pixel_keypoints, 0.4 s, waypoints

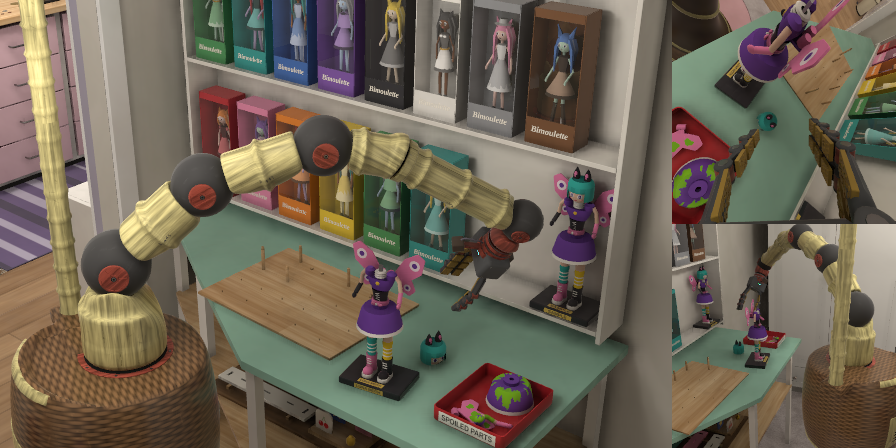R 254 133 2133, -36 50 79, -9 -86 51, 74. Base. Camera 2064, -1 -90 -44

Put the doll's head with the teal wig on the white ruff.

R624632552613698552593644547 B500500500
